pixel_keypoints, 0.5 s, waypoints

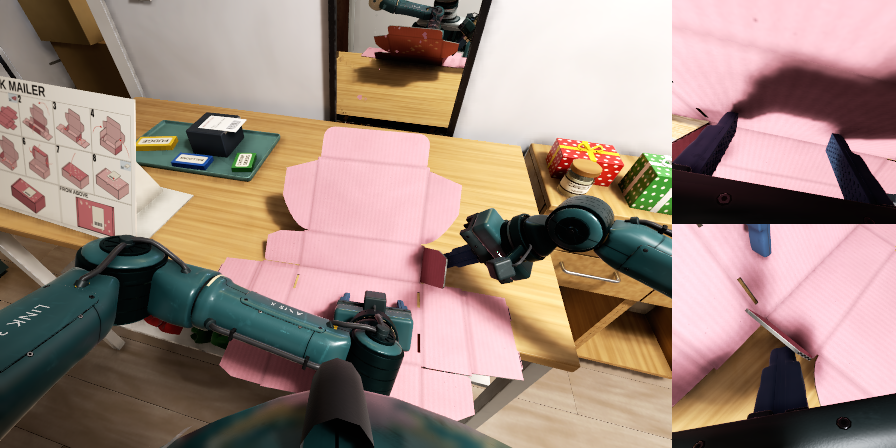R 200 66 565, -53 32 79, -66 -73 -15, 0. L 66 142 559, 13 -7 99, -99 -12 12, 84. Base. Head 0 45. Camera 1312, 0 -71 -70

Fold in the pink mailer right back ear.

R609487546583540547566531547 L533660514506616512564628510 E501500
